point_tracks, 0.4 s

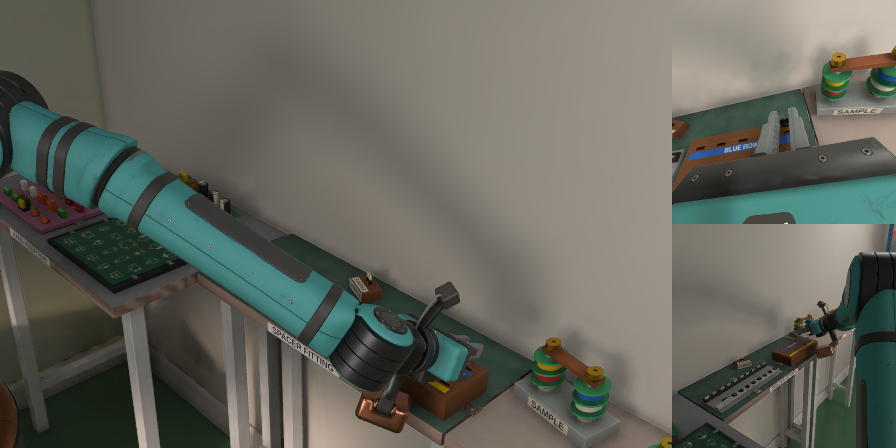R 187 174 1160, 65 11 75, 69 34 -64, 14. Base. Camera 764, 1 -89 -46
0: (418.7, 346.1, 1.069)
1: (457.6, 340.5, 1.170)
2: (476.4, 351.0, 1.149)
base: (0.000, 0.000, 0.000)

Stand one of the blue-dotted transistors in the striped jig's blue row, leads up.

0: (418.1, 354.2, 1.075)
1: (457.8, 350.0, 1.175)
2: (474.2, 359.1, 1.156)
